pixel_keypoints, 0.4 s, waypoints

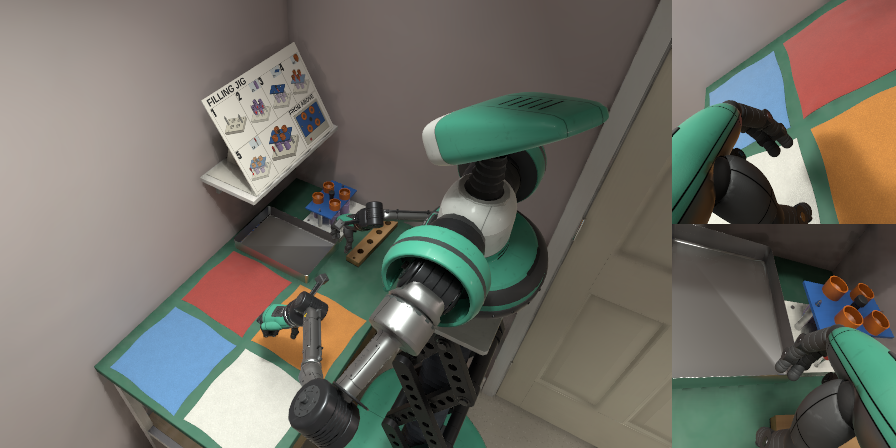R 17 60 1582, -16 76 63, -46 -62 63, 54, tips 15 12 124, 23 81 126, 7 81 125, -10 40 66, -21 39 60. L -146 286 1323, 1 69 72, 92 29 -28, 54, tips 15 -13 124, 24 -82 126, 6 -81 125, -10 -40 66, -21 -39 60. Base. Camera 1273, 1 -71 -70

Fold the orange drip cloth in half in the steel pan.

R503515471507566479491551467t500500500i500500500m500500500r500500499l500500500 L448622529465665528439652527t500501500i500500500m500500500r500500500l500500500 B500500500
